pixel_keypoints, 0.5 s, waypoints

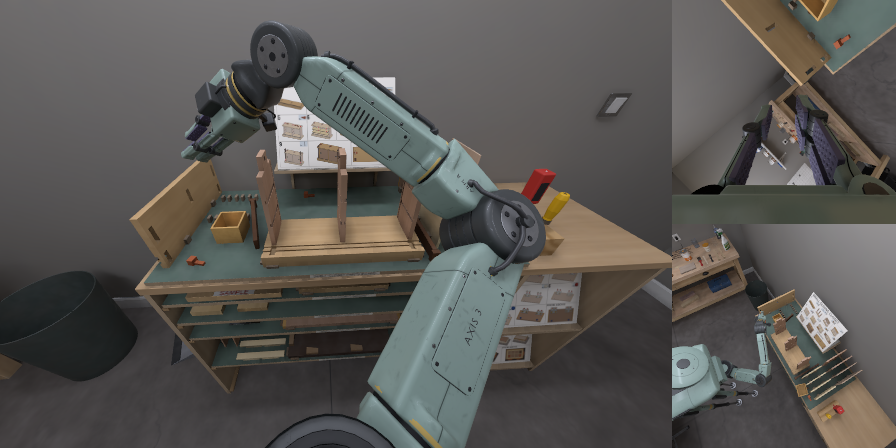R -264 -152 425, -81 28 52, 26 96 -12, 30. Base. Camera 509, 0 -80 -60

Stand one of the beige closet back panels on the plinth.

R396328501358361501363397501 B510484500
